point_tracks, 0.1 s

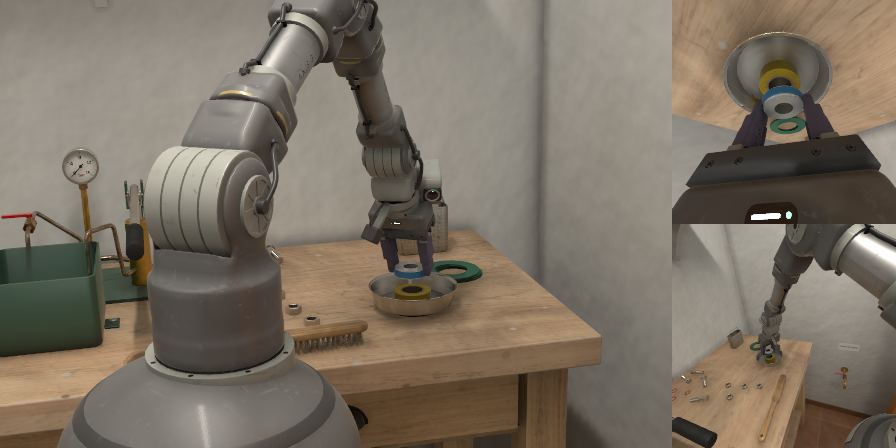R 125 67 1678, 19 78 60, -92 -8 39, 51. Camera 609, -4 -96 -27
0: (398.6, 206.3, 1.606)
1: (429.6, 264.6, 1.664)
2: (389.7, 260.8, 1.692)

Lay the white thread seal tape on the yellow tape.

0: (399.9, 207.4, 1.605)
1: (429.2, 265.7, 1.664)
2: (392.6, 262.0, 1.690)
